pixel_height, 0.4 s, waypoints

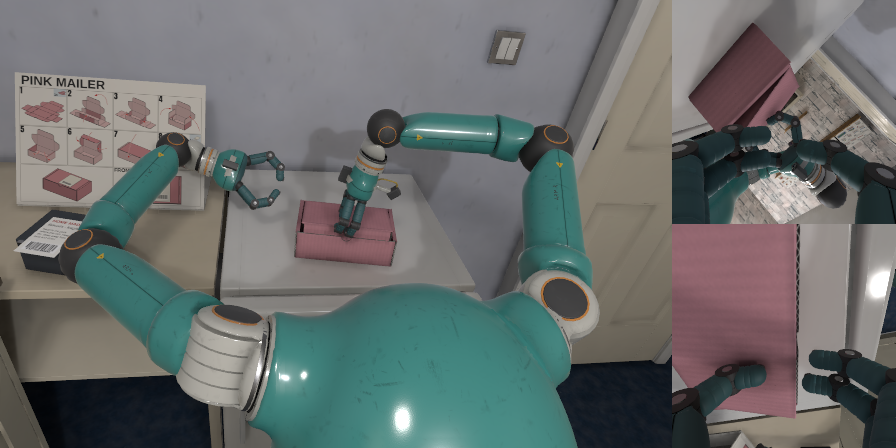R 69 539 806, -25 97 -1, -1 -2 -100, 32, tips 0 -24 128, 12 29 130, -12 23 130. L -67 494 870, 96 28 2, 19 -70 68, 21, tips 0 20 130, 12 -19 130, -12 -19 130. Base. Camera 627, 6 55 83, 99 -11 0

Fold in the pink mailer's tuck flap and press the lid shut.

R339232072486501501491t500505499i500496499m500496499 L281186133499501500499t500500500i500500500m500500500 B500500500
